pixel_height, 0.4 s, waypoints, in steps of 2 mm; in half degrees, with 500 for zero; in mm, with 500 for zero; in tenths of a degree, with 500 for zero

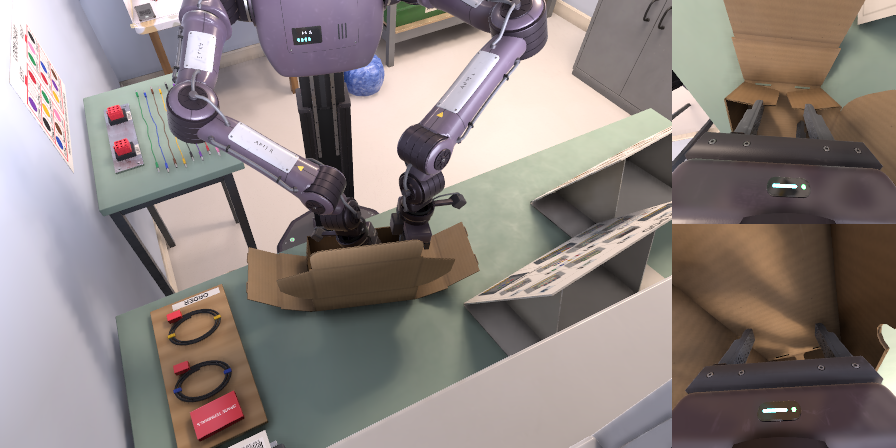R 38 896 579, 35 93 -8, 24 0 97, 88. L 109 825 587, -7 100 -3, 11 -2 -99, 59. Base. Camera 1764, -5 78 63, 100 6 0

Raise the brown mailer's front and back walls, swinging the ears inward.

R374274426500500501501 L402254463496500504492 B500500500
